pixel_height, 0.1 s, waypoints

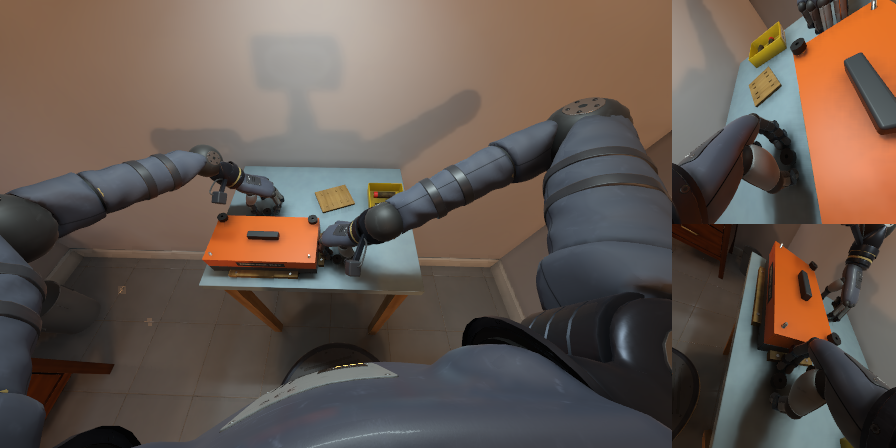R 3 542 272, 6 100 -4, -89 7 46, 37, tips 14 20 124, 23 71 125, 6 73 125, -10 40 66, -22 39 59. L -215 545 433, -8 100 -2, -95 -8 -31, 38, tips 15 -20 125, 24 -73 126, 6 -73 125, -10 -40 66, -22 -39 60. Base. Head -14 55. Camera 562, 0 82 57, 100 0 0

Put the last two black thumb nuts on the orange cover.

R336257018500500499491t501504500i501495500m500496500r500500500l500500500 L266210018500501499488t500494500i500506500m500505500r500500500l500500499 B500500500 E502500
